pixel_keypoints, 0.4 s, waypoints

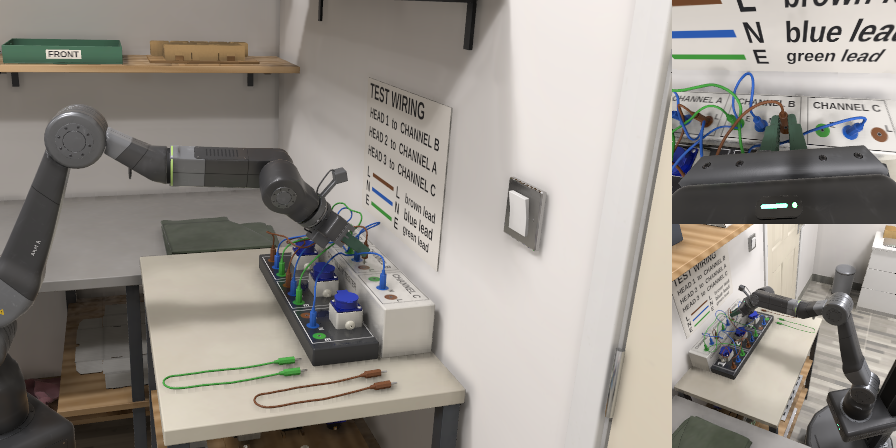R 49 49 1440, 67 52 53, 44 30 -84, 12. Base. Camera 636, 4 -95 -31

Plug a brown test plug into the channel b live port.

R483498503520542499525547506 B500500500
